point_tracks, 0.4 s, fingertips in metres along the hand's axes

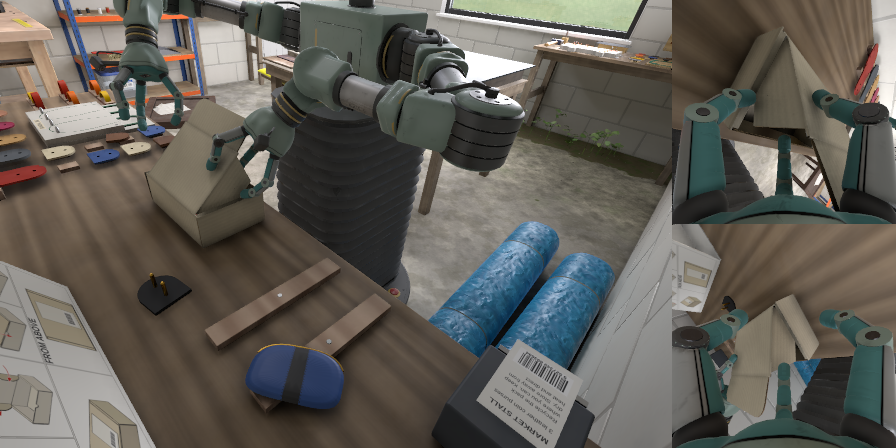R -399 -222 747, 5 100 5, 36 -7 93, 89, tips 0 -53 147, 45 26 146, -46 26 147. L -196 -95 672, -69 64 33, -63 -31 -71, 72, tips 0 44 146, 38 -22 147, -39 -22 146. Base. Camera 1242, 6 -80 -59
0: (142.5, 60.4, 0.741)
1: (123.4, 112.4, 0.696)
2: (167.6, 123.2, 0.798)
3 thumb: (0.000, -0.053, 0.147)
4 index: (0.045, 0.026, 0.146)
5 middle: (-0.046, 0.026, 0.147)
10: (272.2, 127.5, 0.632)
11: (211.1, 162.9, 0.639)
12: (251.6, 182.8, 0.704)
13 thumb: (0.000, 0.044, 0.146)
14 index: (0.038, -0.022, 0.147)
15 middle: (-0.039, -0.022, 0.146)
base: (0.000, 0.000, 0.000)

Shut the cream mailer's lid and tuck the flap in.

0: (104.6, 72.9, 0.657)
1: (99.5, 137.9, 0.619)
2: (156.8, 134.5, 0.739)
3 thumb: (0.000, -0.063, 0.147)
4 index: (0.055, 0.031, 0.146)
5 middle: (-0.055, 0.032, 0.147)
10: (271.8, 128.5, 0.632)
11: (215.1, 166.5, 0.646)
12: (249.2, 182.5, 0.701)
13 thumb: (0.000, 0.034, 0.145)
14 index: (0.038, -0.023, 0.147)
